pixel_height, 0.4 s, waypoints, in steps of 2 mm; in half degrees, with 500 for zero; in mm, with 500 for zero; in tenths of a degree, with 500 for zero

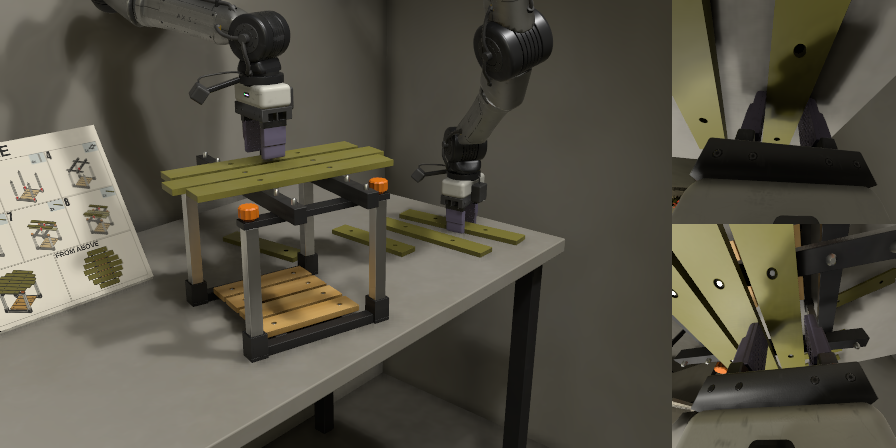R -117 307 1196, 0 100 -1, -54 1 84, 47. L 261 564 1532, 1 100 0, 61 -1 79, 41. Base. Camera 1317, 0 35 94, 100 1 0

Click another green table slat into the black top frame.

R263146505501500500477 L460222377500500500490 B500500500
